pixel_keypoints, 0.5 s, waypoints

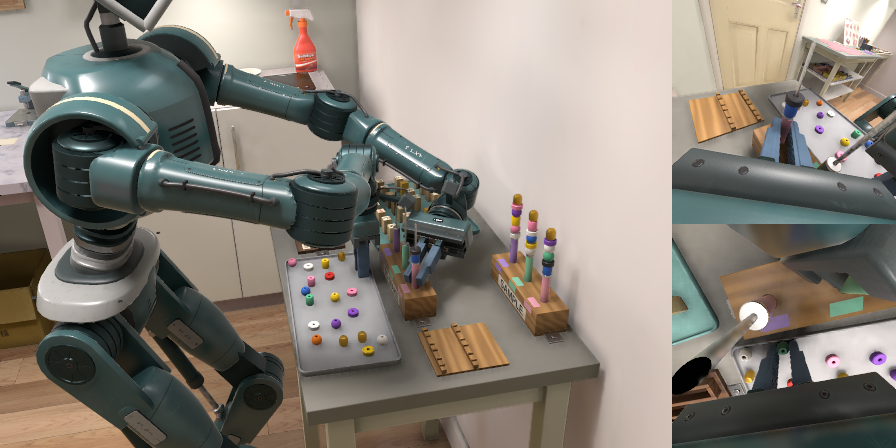R 48 79 1256, 5 88 46, 18 45 -88, 16. L 132 85 1132, -45 71 -55, -86 -19 46, 11. Base. Camera 1478, -6 -88 -47

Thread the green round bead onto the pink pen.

R520461486522544485525556489 L605499500573573498584577502 B500500500
